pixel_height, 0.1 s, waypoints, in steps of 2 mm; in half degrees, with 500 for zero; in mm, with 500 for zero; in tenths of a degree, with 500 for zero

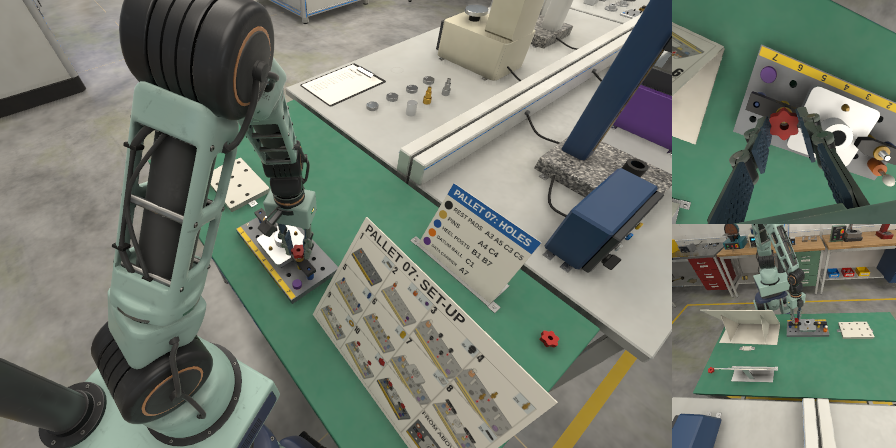R -105 690 495, 0 100 0, -97 -1 25, 35. Base. Camera 1655, -1 77 64, 100 2 0

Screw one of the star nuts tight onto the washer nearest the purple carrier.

R297249480500501500465 B500500500
